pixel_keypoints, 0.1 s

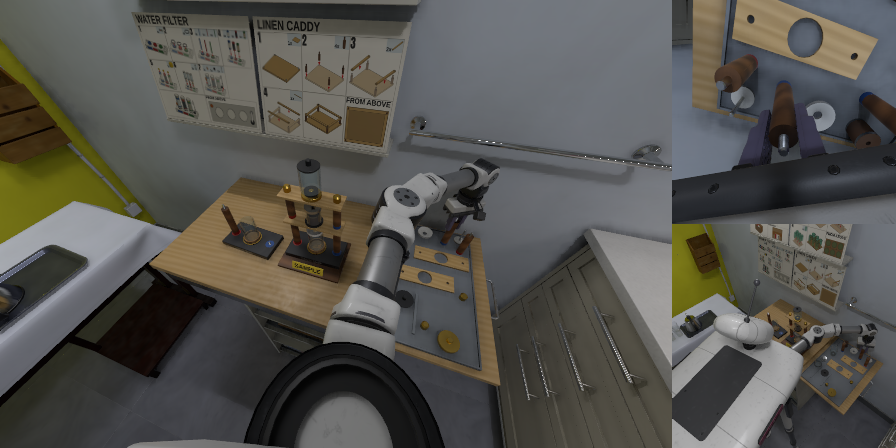R 418 7 801, 0 68 73, -98 15 -13, 24. Base. Head 4 47. Camera 673, 0 -68 -73

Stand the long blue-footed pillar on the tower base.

R631458485620496485612498487 B500500500 E500500
